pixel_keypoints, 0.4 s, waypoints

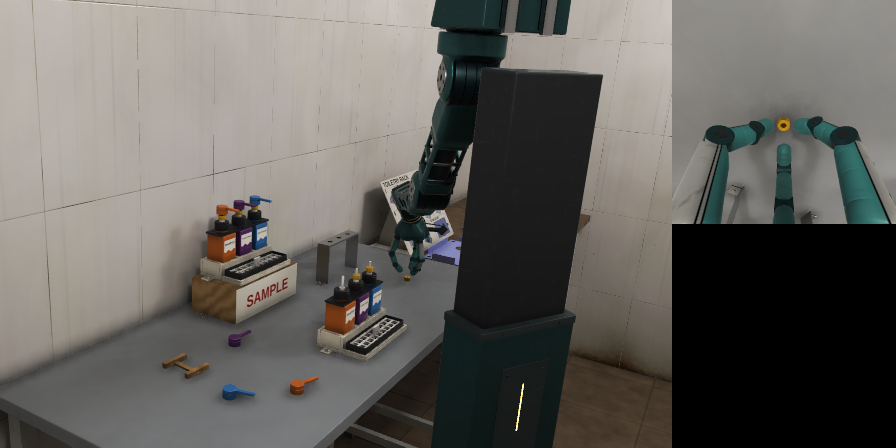R 212 128 2002, -6 96 28, -49 21 -85, 30, tips 0 -23 153, 20 11 153, -20 12 153. Base. Camera 702, 6 -96 -28

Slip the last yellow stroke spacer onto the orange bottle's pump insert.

R573517503573572501567578505t500500500i499499500m500500500 B500500500
